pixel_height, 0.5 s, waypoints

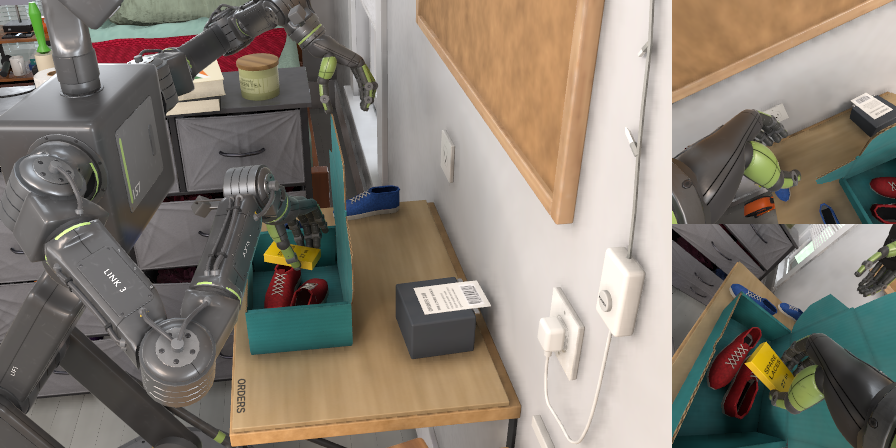R -92 689 1073, 26 96 1, 19 -6 98, 40, tips 15 18 124, 21 74 125, 4 72 126, -12 67 122, -28 90 109. L -1 524 1335, 3 95 -31, -100 0 -10, 54, tips 15 -12 125, 21 -82 126, 4 -81 125, -12 -82 121, -27 -84 109. Base. Camera 836, -2 51 86, 100 4 0

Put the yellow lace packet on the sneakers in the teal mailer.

R298249132499499500485t501515497i500492499m500495499r500501500l500500500 L346104312500500500501t500500500r500500500l500500500 B500500500
